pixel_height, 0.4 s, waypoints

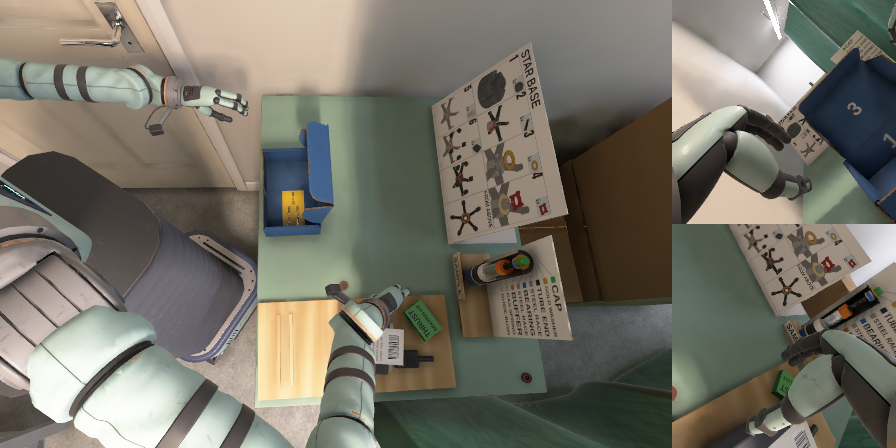R 153 801 56, 0 100 0, 88 0 47, 74, tips 13 -4 104, 18 82 105, 3 83 106. L -179 735 461, 67 74 -1, -74 67 1, 43, tips 12 -11 104, 18 -67 106, 4 -67 105. Base. Camera 930, 6 96 27, 100 -7 0

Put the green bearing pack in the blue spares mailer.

R427318096500480500501t500500500i500500500m500500500 L235114194500500500499t500500501i500500500m500500500 B500500500
